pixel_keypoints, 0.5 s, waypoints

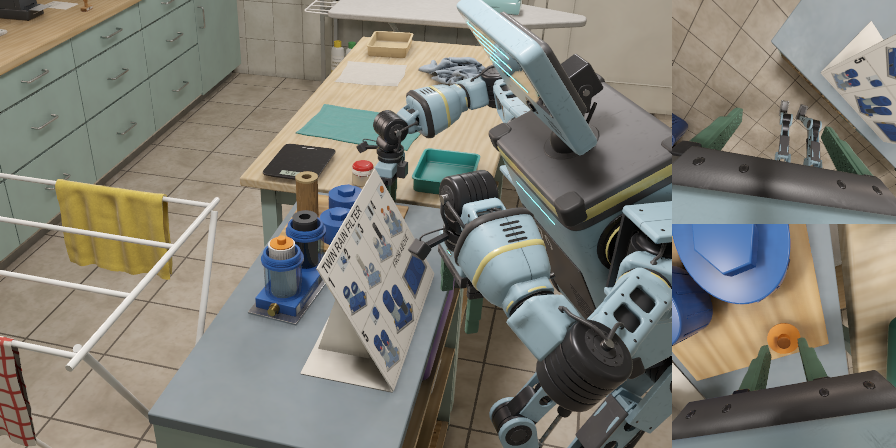R 141 -63 2084, 2 86 51, 37 -48 79, 38. L 205 134 1322, 1 86 51, -21 -50 84, 110. Base. Camera 1876, -1 -86 -51

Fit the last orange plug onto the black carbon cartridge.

R553413506 B500500500
